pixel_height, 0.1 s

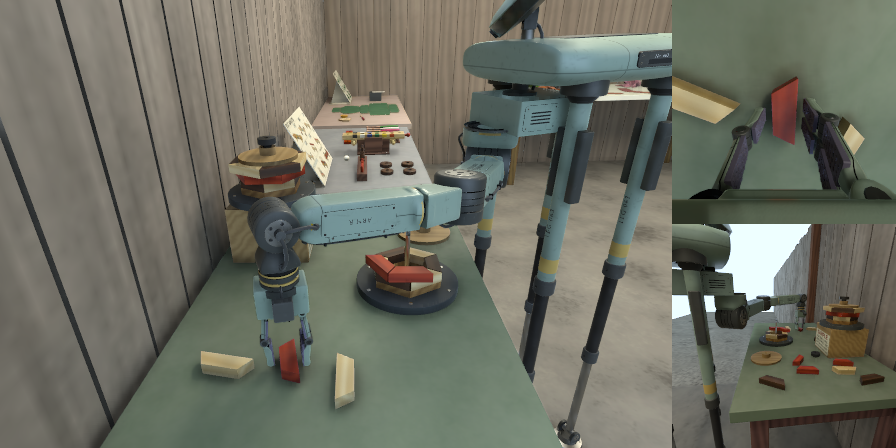R -104 499 560, 0 100 0, 98 0 19, 47. Base. Camera 531, -2 42 91, 100 4 0

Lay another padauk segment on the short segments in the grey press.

R287355023500500500500 B500500500
